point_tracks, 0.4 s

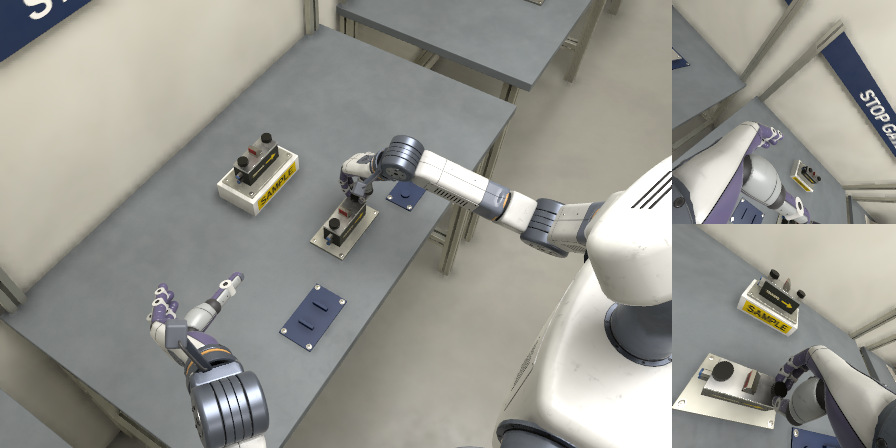R 47 -66 1389, 0 59 81, -69 -58 42, 15, tips 14 32 124, 24 63 125, 5 60 124, -10 40 60, -21 40 54. L -188 86 837, 15 -64 75, 92 -20 -35, 96, tips 15 12 123, 21 -106 124, 4 -106 125, -13 -107 122, -28 -104 102. Camera 1175, 0 -58 -82
0: (357.3, 158.3, 1.292)
1: (361.3, 198.2, 1.382)
2: (350.4, 189.5, 1.397)
3: (0.014, 0.032, 0.124)
4: (0.024, 0.063, 0.125)
5: (0.005, 0.060, 0.124)
6: (-0.010, 0.040, 0.060)
7: (-0.021, 0.040, 0.054)
10: (166.5, 356.3, 0.746)
11: (234.3, 278.9, 0.817)
12: (163.0, 292.5, 0.857)
13: (0.015, 0.012, 0.123)
14: (0.021, -0.106, 0.124)
15: (0.004, -0.106, 0.125)
16: (-0.013, -0.107, 0.122)
17: (-0.028, -0.104, 0.102)

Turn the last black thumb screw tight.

0: (356.2, 158.5, 1.292)
1: (354.5, 197.4, 1.383)
2: (355.6, 190.2, 1.395)
3: (0.018, 0.048, 0.119)
4: (0.022, 0.055, 0.123)
5: (0.006, 0.055, 0.122)
6: (-0.010, 0.042, 0.056)
7: (-0.021, 0.041, 0.051)
10: (166.1, 356.8, 0.746)
11: (233.9, 279.3, 0.817)
12: (162.6, 292.9, 0.857)
